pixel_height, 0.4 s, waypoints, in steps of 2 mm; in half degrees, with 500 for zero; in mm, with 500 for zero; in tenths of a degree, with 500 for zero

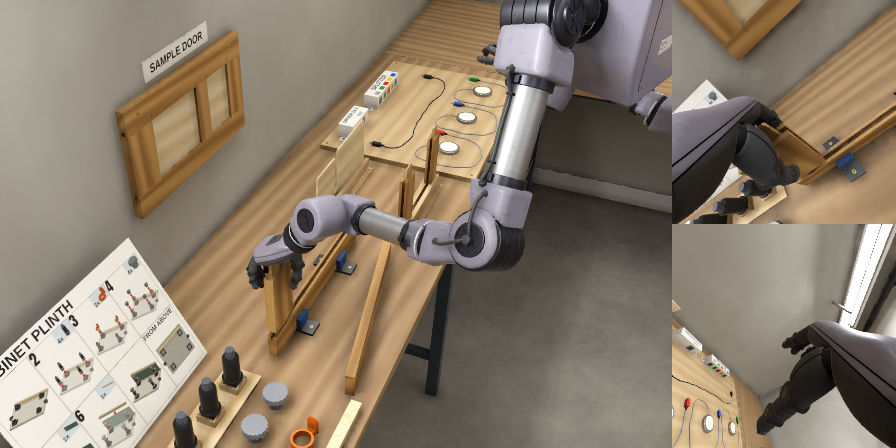R 407 786 1680, -2 57 82, -63 -64 43, 96, tips 15 -12 123, 26 105 124, 5 106 125, -16 106 122, -40 102 103. L -106 972 1117, 3 100 -1, 89 -3 -46, 40, tips 15 -19 124, 23 -74 125, 5 -75 125, -13 -75 121, -34 -75 110. Base. Camera 2010, 0 60 80, 100 -1 0

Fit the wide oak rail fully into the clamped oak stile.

R497073612500500500500 L280283513500500500499t500500500i500500500m500501500r500500500l499500500 B500500500
